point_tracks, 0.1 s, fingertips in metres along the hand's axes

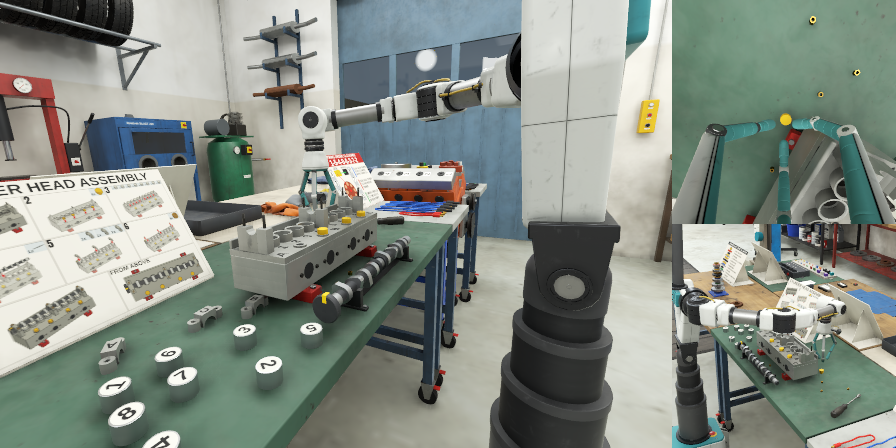R -56 -24 1033, 4 97 23, 82 10 -56, 30, tips 0 -22 199, 19 11 200, -19 11 200. Base. Camera 1083, -4 -97 -23
0: (315.1, 177.5, 1.005)
1: (311.0, 214.9, 1.047)
2: (323.7, 216.2, 1.019)
3 thumb: (0.000, -0.022, 0.199)
4 index: (0.019, 0.011, 0.200)
5 middle: (-0.019, 0.011, 0.200)
base: (0.000, 0.000, 0.000)

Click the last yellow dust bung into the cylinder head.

0: (317.3, 184.9, 1.008)
1: (312.7, 222.0, 1.048)
2: (325.8, 223.4, 1.021)
3 thumb: (0.000, -0.022, 0.200)
4 index: (0.019, 0.010, 0.199)
5 middle: (-0.018, 0.011, 0.200)
